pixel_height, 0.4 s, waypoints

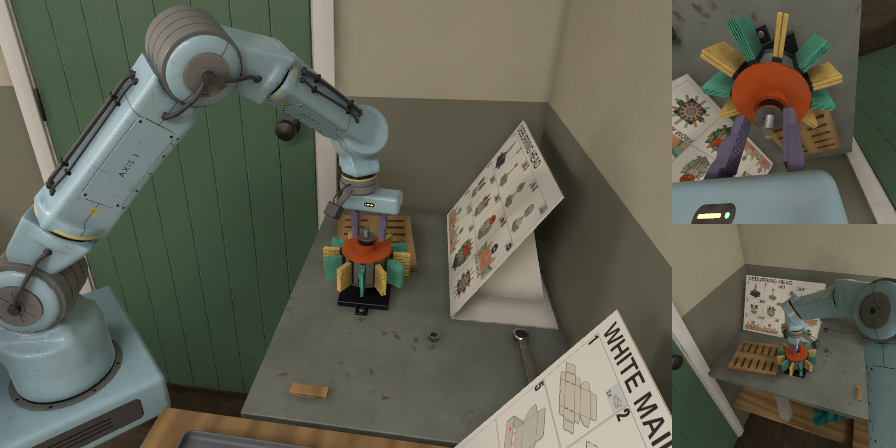R 37 463 831, 0 100 1, -95 0 30, 40. Camera 606, -1 47 88, 100 1 0

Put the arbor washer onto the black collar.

R356225155500500500500
